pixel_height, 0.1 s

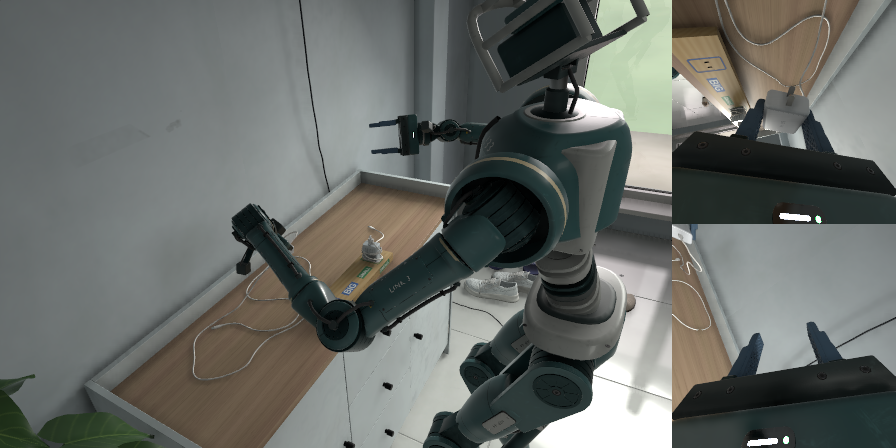R 71 480 1292, -100 0 -7, -3 -94 33, 62. L -191 629 972, 9 76 64, -74 -38 56, 50. Base. Camera 809, -4 50 86, 100 8 0

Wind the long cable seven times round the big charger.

R374138329555503502500 L279235211525513520490 B500500500
